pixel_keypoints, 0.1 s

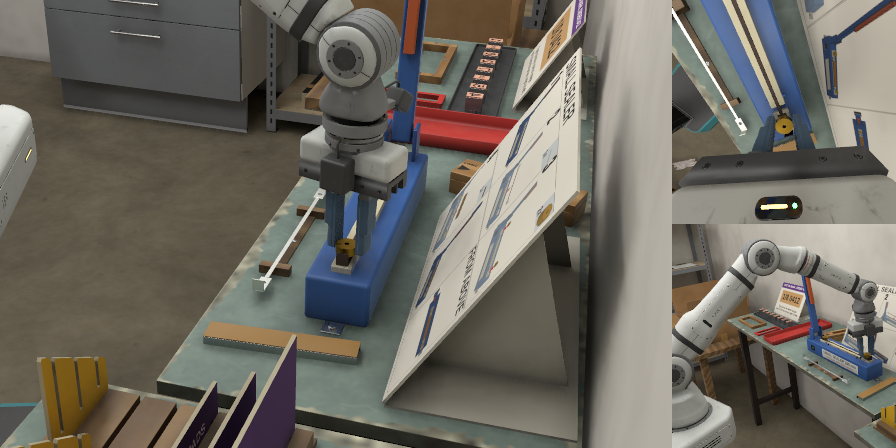R 15 17 1031, -4 88 48, 86 27 -43, 25. Base. Camera 592, 4 -88 -47

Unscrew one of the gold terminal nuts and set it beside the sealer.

R516375501496518492524522508 B500500500
